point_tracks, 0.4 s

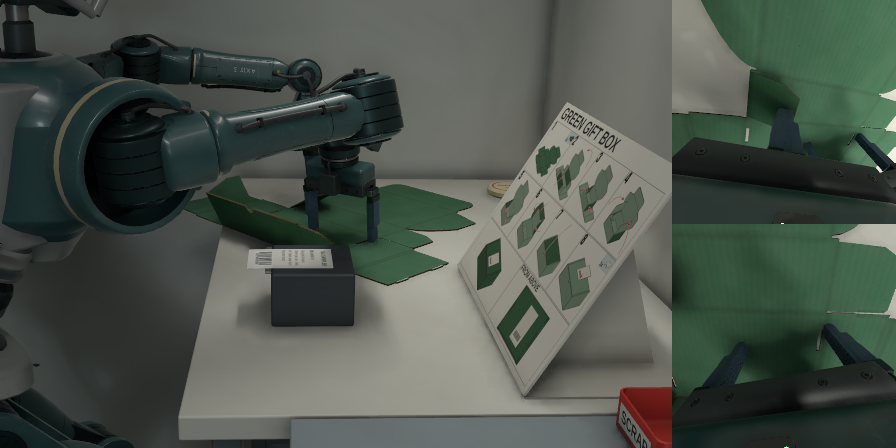R 11 7 1527, 4 92 39, 86 17 -48, 107. L -36 -68 1656, 11 98 17, 68 5 -73, 0. Base. Camera 487, 2 -95 -30
0: (338.8, 161.6, 1.480)
1: (310.3, 221.1, 1.557)
2: (373.8, 233.8, 1.496)
10: (308.3, 123.0, 1.636)
11: (319.6, 187.0, 1.649)
12: (312.4, 186.8, 1.664)
base: (0.000, 0.000, 0.000)

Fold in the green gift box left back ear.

0: (338.9, 170.8, 1.484)
1: (310.0, 230.1, 1.561)
2: (373.9, 242.8, 1.500)
10: (309.2, 139.6, 1.646)
11: (322.9, 202.9, 1.653)
12: (315.7, 203.2, 1.668)
